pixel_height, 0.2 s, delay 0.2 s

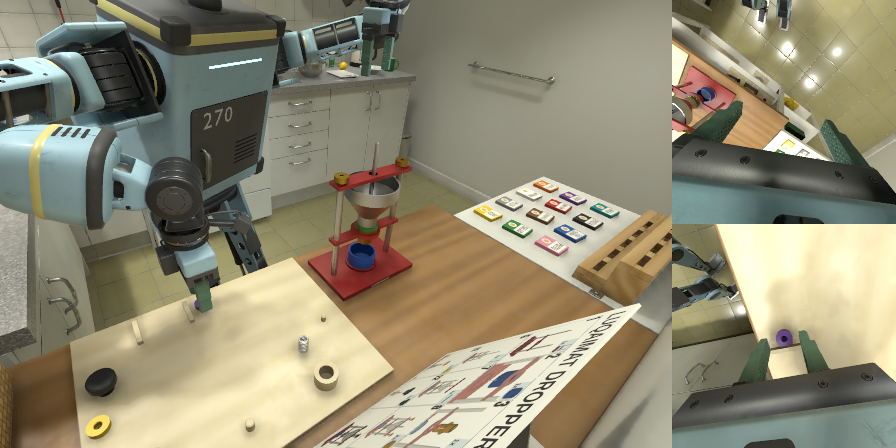R -206 445 418, 0 100 0, 60 0 -80, 41. L 106 139 889, 0 100 0, 49 0 87, 110. Base. Camera 488, 4 56 83, 100 -6 0

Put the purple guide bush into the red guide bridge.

R200298033500500500500 L375066349
